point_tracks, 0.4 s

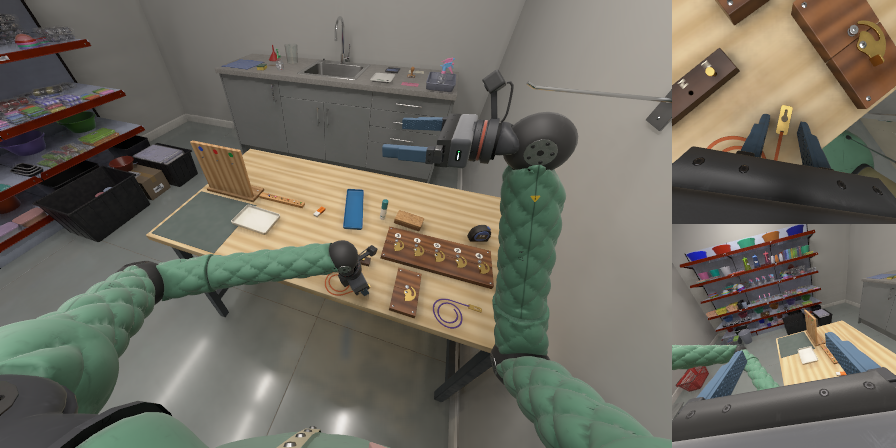R 118 -162 468, -88 -20 42, 45 -64 63, 110. L 87 206 840, 34 57 75, 35 67 -66, 39. Camera 754, 0 -71 -71
0: (471.2, 139.4, 0.417)
1: (387.8, 151.4, 0.427)
2: (408.4, 121.8, 0.509)
10: (350.6, 269.6, 0.750)
11: (364.9, 292.7, 0.820)
12: (357.5, 277.9, 0.859)

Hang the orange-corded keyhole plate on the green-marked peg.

0: (471.5, 139.4, 0.417)
1: (388.1, 151.3, 0.427)
2: (408.7, 121.7, 0.508)
10: (350.7, 269.9, 0.752)
11: (362.5, 288.0, 0.835)
12: (360.0, 283.0, 0.848)
